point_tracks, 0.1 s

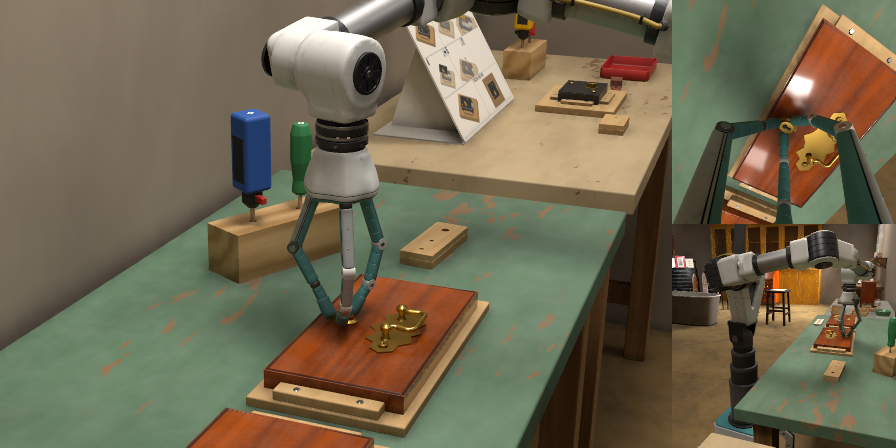R 5 103 1328, -1 94 34, 93 13 -34, 17, tips 0 -12 199, 15 9 199, -13 8 200. Base. Camera 1428, 1 -94 -33
0: (340.0, 214.1, 1.287)
1: (324.5, 307.2, 1.334)
2: (353.6, 312.1, 1.321)
3: (0.000, -0.012, 0.199)
4: (0.015, 0.009, 0.199)
5: (-0.013, 0.008, 0.200)
base: (0.000, 0.000, 0.000)

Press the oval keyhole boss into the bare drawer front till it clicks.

0: (340.2, 214.5, 1.287)
1: (330.4, 308.6, 1.332)
2: (348.0, 311.5, 1.324)
3: (0.000, -0.009, 0.198)
4: (0.012, 0.007, 0.198)
5: (-0.009, 0.006, 0.199)
